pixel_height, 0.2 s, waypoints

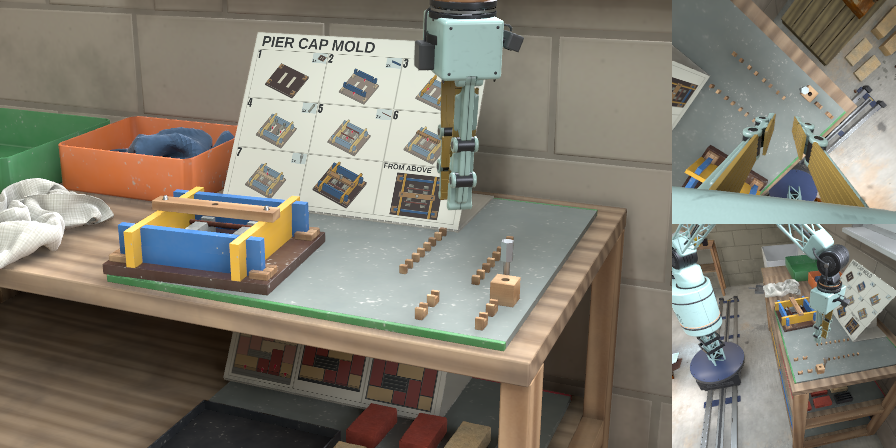R 160 439 1404, -2 100 0, 15 0 -99, 36. Base. Camera 603, -1 33 94, 100 2 0

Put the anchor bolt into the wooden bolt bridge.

R489198151500492498500 B500500500
